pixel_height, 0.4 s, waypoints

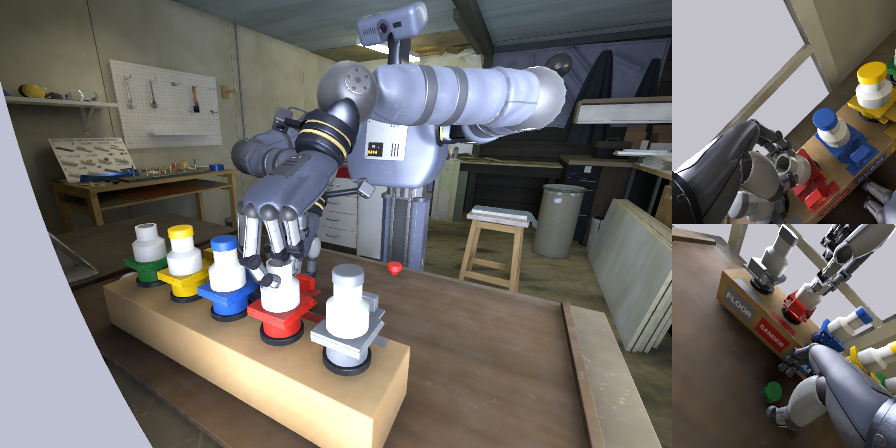R -58 265 468, 0 100 -1, -36 -1 -93, 54, tips 15 12 125, 24 81 126, 6 81 126, -10 40 66, -22 39 59. L -67 154 320, 0 100 -1, 66 1 75, 18, tips 16 -26 124, 27 -59 125, 4 -59 124, -10 -43 56, -22 -42 50. Base. Camera 321, 0 29 96, 100 0 0

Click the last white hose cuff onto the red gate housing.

R301296044500500500489t500505500i499495500m500494500r500500499l500500499 L276269167500500500487t500498500i500501500m500501500r500500500l501501501 B500500500
